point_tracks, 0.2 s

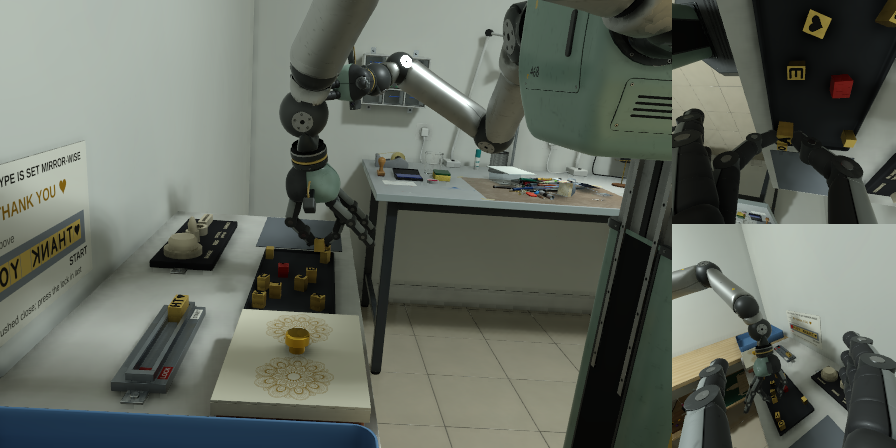R -13 -277 1076, -45 28 -85, -89 -7 45, 126, tips 0 -75 145, 23 74 147, 0 74 147, -23 74 147. L -29 23 962, 9 84 54, -99 2 13, 13, tips 0 17 145, 23 -91 138, 0 -14 146, -23 -91 139. Base. Camera 1152, 7 -96 -27
0: (353.9, 81.5, 1.178)
1: (362.1, 82.9, 1.044)
2: (297.4, 86.6, 1.109)
3: (0.000, -0.075, 0.145)
4: (0.023, 0.074, 0.147)
5: (0.000, 0.074, 0.147)
6: (-0.023, 0.074, 0.147)
10: (311.1, 176.7, 0.897)
11: (309.5, 236.2, 0.964)
12: (327.8, 235.8, 0.959)
13: (0.000, 0.017, 0.145)
14: (0.023, -0.091, 0.138)
15: (0.000, -0.014, 0.146)
16: (-0.023, -0.091, 0.139)
base: (0.000, 0.000, 0.000)

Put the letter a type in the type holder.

0: (353.7, 81.5, 1.178)
1: (361.9, 83.0, 1.044)
2: (297.2, 86.6, 1.109)
10: (304.9, 169.1, 0.881)
11: (305.5, 232.5, 0.940)
12: (317.2, 231.2, 0.941)
13: (0.000, 0.008, 0.142)
14: (0.023, -0.084, 0.142)
15: (0.000, -0.002, 0.141)
16: (-0.023, -0.085, 0.143)
